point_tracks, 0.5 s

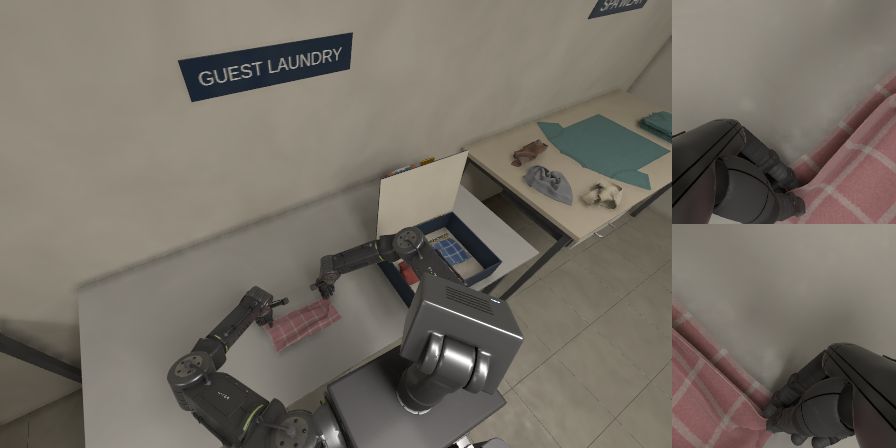R -38 281 1183, 21 89 41, -47 -28 84, 0, tips 12 37 105, 20 43 106, 3 43 107, -11 39 102, -23 40 92. L -238 359 1106, 15 90 41, 39 33 -86, 0, tips 12 -31 105, 18 -43 106, 4 -42 106, -10 -38 102, -24 -40 92. Base. Camera 1116, 5 -64 -77
0: (317.9, 269.9, 1.134)
1: (326.2, 296.6, 1.175)
2: (323.9, 294.1, 1.192)
3: (0.012, 0.037, 0.105)
4: (0.020, 0.043, 0.106)
5: (0.003, 0.043, 0.107)
6: (-0.011, 0.039, 0.102)
7: (-0.023, 0.040, 0.092)
10: (260.9, 295.4, 1.057)
11: (269.9, 323.6, 1.097)
12: (268.7, 320.3, 1.114)
13: (0.012, -0.031, 0.105)
14: (0.018, -0.043, 0.106)
15: (0.004, -0.042, 0.106)
16: (-0.010, -0.038, 0.102)
17: (-0.024, -0.040, 0.092)
base: (0.000, 0.000, 0.000)

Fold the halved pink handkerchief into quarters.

0: (316.5, 267.5, 1.143)
1: (325.0, 294.3, 1.182)
2: (322.8, 292.0, 1.199)
3: (0.014, 0.050, 0.100)
4: (0.017, 0.035, 0.103)
5: (0.004, 0.038, 0.104)
10: (259.7, 293.9, 1.064)
11: (268.9, 322.5, 1.101)
12: (267.9, 319.3, 1.119)
13: (0.014, -0.047, 0.100)
14: (0.017, -0.033, 0.102)
15: (0.004, -0.036, 0.104)
17: (-0.023, -0.040, 0.092)
